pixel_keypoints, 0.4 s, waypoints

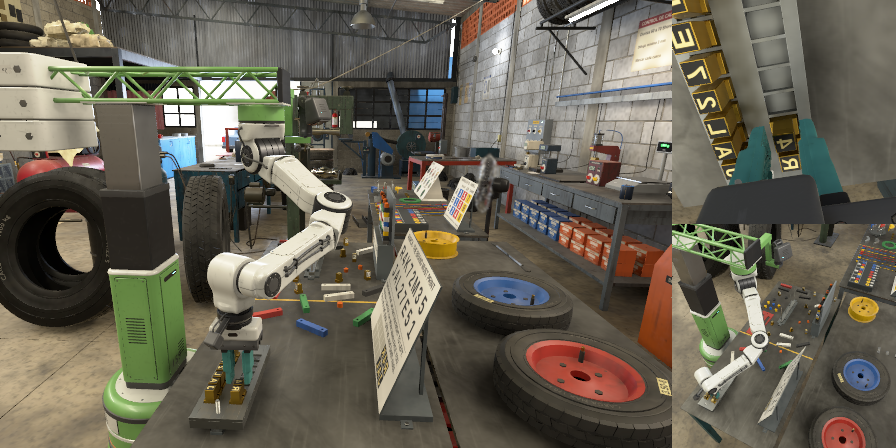R -200 313 823, -1 97 25, 100 1 -3, 26. Base. Camera 588, 1 -97 -25

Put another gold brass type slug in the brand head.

R415594538404673528429669544
